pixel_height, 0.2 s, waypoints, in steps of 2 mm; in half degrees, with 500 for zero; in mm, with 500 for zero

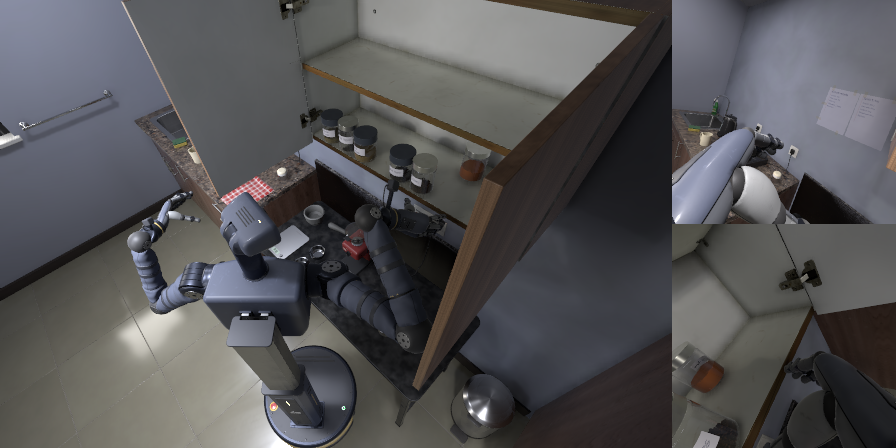R 207 733 673, 42 44 79, 83 17 -54, 96, tips 15 -12 123, 21 106 124, 4 106 125, -13 107 122, -28 104 102. L -617 852 863, 77 40 49, 35 36 -86, 96, tips 15 12 123, 21 -106 124, 4 -106 125, -13 -107 122, -28 -104 102. Camera 1513, -6 75 65, 100 8 0

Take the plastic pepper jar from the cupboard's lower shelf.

hold
